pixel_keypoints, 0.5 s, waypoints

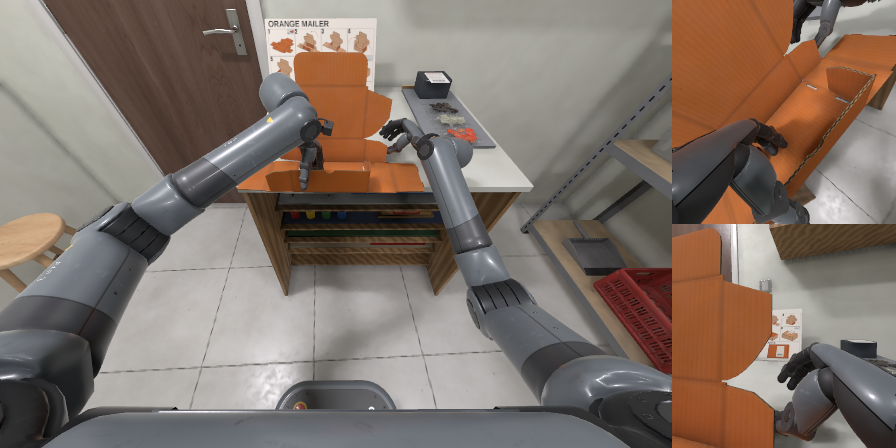R 151 -255 714, -67 10 74, 12 -96 24, 40, tips 16 19 123, 26 75 125, 6 75 124, -15 76 121. L -69 -125 624, -6 83 55, -24 52 -82, 82, tips 17 3 123, 28 -96 125, 6 -96 124, -17 -96 121. Base. Head 0 50. Camera 1228, 0 -65 -76

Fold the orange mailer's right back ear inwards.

R583364486543401461543371472t501499500i500500500m500500500r500500500 L474369531466448512480427526t500499501i500500500m500481499r500500500 B500500500 E499500
